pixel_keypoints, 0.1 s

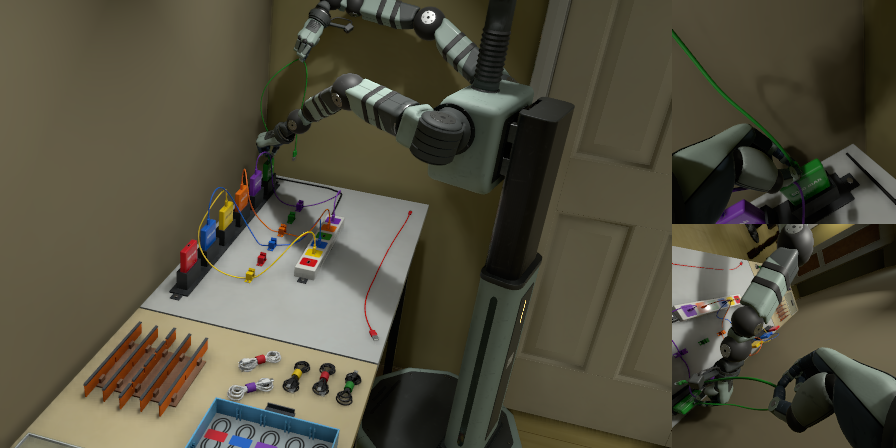R -99 -467 1990, -42 76 50, -25 43 -87, 0, tips 15 33 91, 16 44 92, 6 38 53, -9 36 47. L -207 -213 2132, -6 61 79, 98 19 -8, 0, tips 13 -31 105, 14 -45 106, 6 -38 54, -8 -35 49. Base. Camera 945, 10 -88 -46

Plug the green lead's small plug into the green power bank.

R482200500466255500464257500t501508496i501493496m500500500r500500500 L431353500t501492497i501508497m500500500r500500500 B500500500
